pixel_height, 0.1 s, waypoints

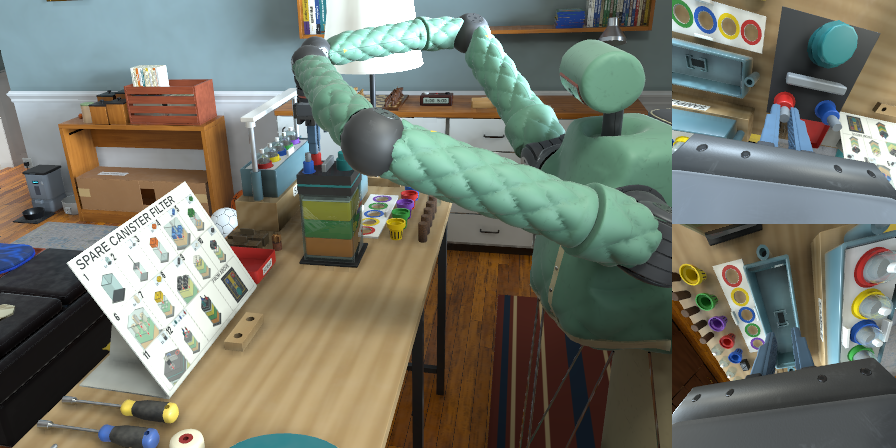R -68 442 1750, 0 100 0, -97 0 24, 22. L -77 436 1526, 0 100 0, -27 0 -96, 13. Base. Camera 717, -2 39 92, 100 5 0

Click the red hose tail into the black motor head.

R319127275500500500500 L314153265500500500487 B500500500
